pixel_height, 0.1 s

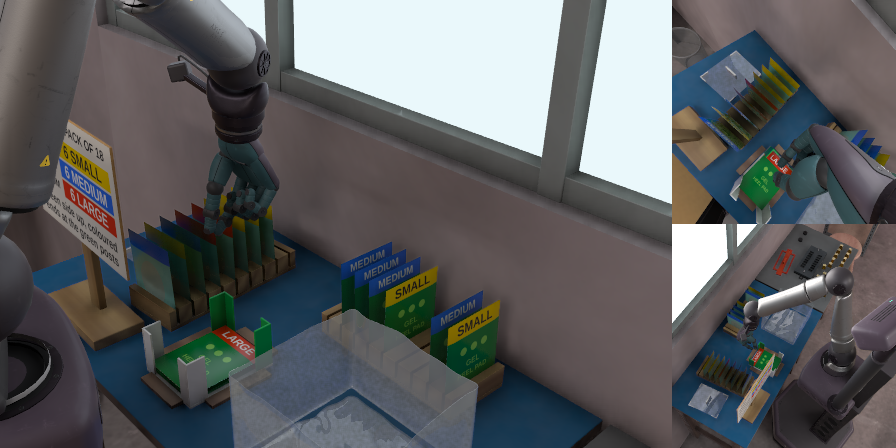R -158 520 956, -39 83 -39, 46 54 70, 0, tips 15 36 124, 16 57 125, 6 44 74, -10 40 66, -22 39 59. Base. Camera 707, 0 48 88, 100 -1 0

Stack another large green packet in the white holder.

R215239163498507498500t500500500i500500500m500500500r500500500l500500500 B500500500
